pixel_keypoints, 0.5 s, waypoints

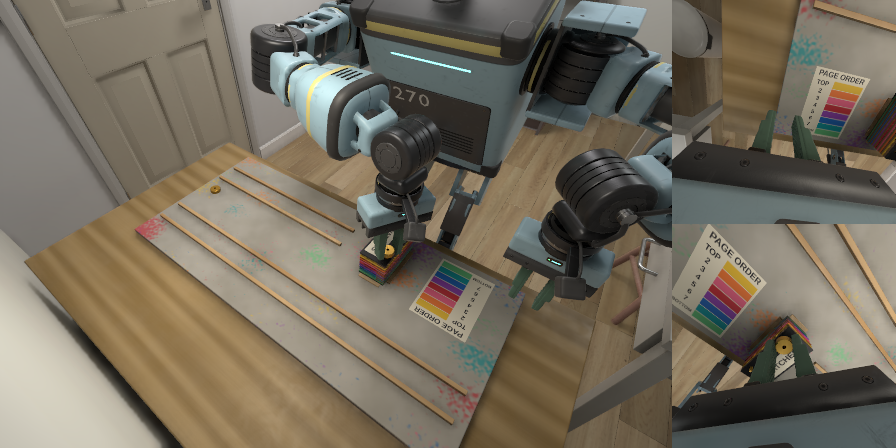R 92 44 603, 0 70 72, -93 26 -25, 23. L 293 109 526, 0 70 72, -79 -44 43, 24. Base. Camera 561, -2 -70 -72

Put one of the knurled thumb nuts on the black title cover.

R559465511560536508541545511 L726528500 B500500500
